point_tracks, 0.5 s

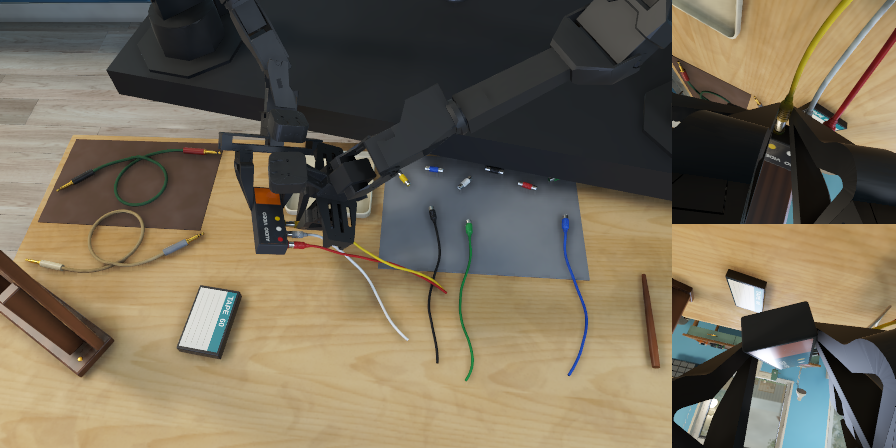R -105 -31 868, -8 98 18, 93 1 36, 43. L -53 -3 858, -54 40 74, 10 90 -42, 10. Camera 824, -8 -55 -83
0: (270.8, 122.4, 0.846)
1: (245.1, 201.9, 0.856)
2: (285.9, 203.0, 0.879)
10: (344.0, 184.8, 0.769)
11: (300.5, 229.8, 0.851)
12: (299.1, 212.0, 0.864)

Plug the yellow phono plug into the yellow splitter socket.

0: (268.9, 123.3, 0.845)
1: (244.4, 202.9, 0.856)
2: (282.9, 204.0, 0.877)
10: (337.5, 185.7, 0.761)
11: (296.3, 229.3, 0.847)
12: (295.6, 213.5, 0.858)
